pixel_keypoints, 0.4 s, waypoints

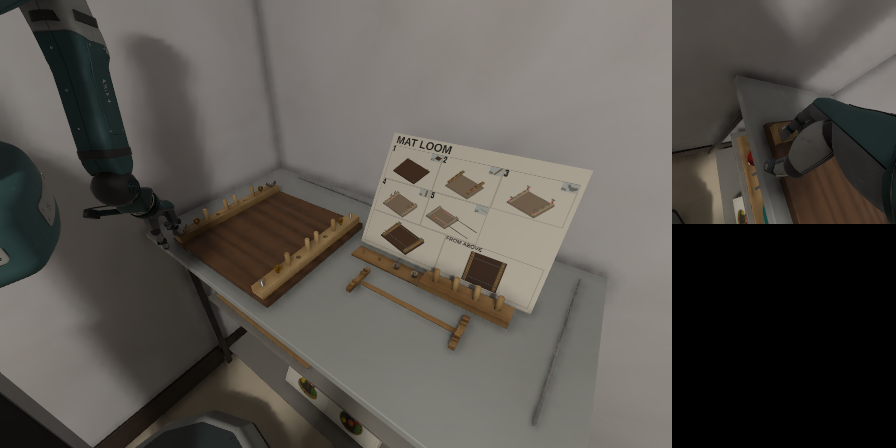R -435 35 799, 4 82 57, -2 -57 82, 26, tips 15 18 125, 14 73 125, 7 44 74. Base. Camera 526, -4 -82 -57

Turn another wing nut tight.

R318453524332517527337505518t500499500i502501501m500500500 B500500500
